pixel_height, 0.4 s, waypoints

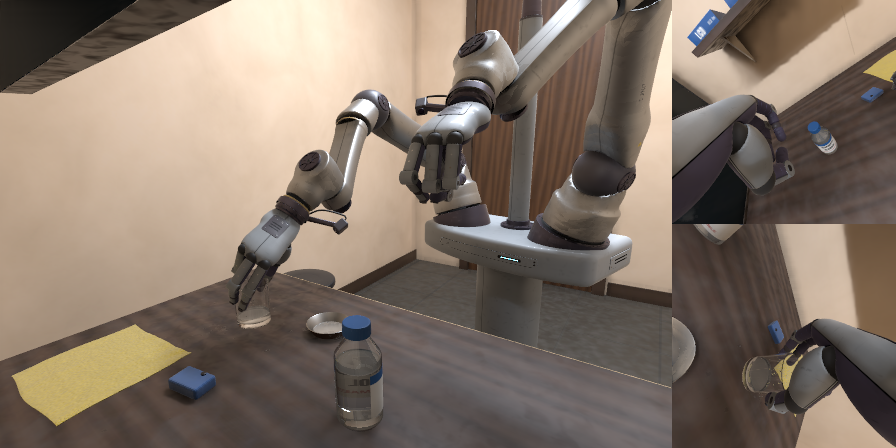R -165 262 620, -48 86 16, -32 0 -95, 56, tips 17 13 137, 26 87 138, 6 85 138, -11 28 71. L 122 99 483, -11 98 -14, 58 17 80, 0, tips 17 -39 113, 24 -64 114, 6 -37 98, -11 -31 88. Camera 352, -1 23 97, 100 5 0

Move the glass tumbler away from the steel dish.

R265308083500479499485t501513499i499493499m500494498r500499501 L431209253t500500500i500500500m500500499r500500500
